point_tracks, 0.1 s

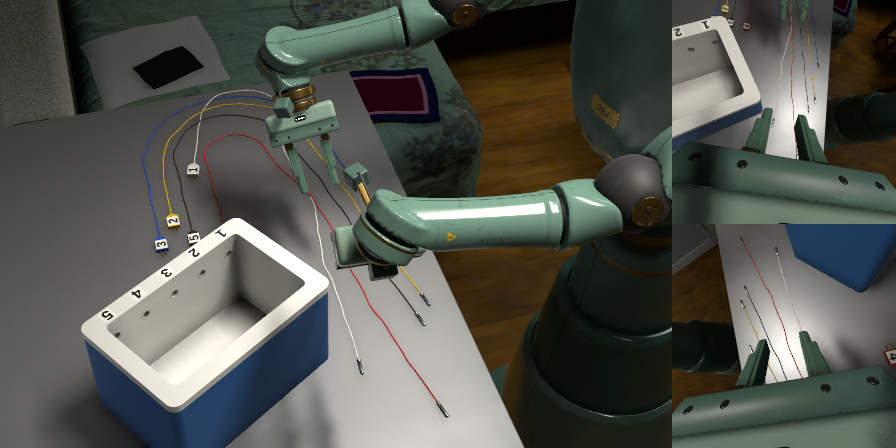R -28 -69 1708, 27 95 16, -96 27 2, 40. L 42 41 1420, -11 18 98, 98 -15 14, 31. Camera 1302, 0 -71 -71
0: (297.1, 108.5, 1.689)
1: (335.3, 175.4, 1.708)
2: (299.6, 185.4, 1.709)
10: (380.1, 238.8, 1.303)
11: (384.9, 250.4, 1.424)
12: (348.1, 256.0, 1.417)

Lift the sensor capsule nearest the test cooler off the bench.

0: (296.8, 108.4, 1.690)
1: (335.1, 175.2, 1.708)
2: (299.3, 185.3, 1.709)
10: (379.9, 239.1, 1.305)
11: (384.7, 250.6, 1.426)
12: (347.9, 256.3, 1.419)
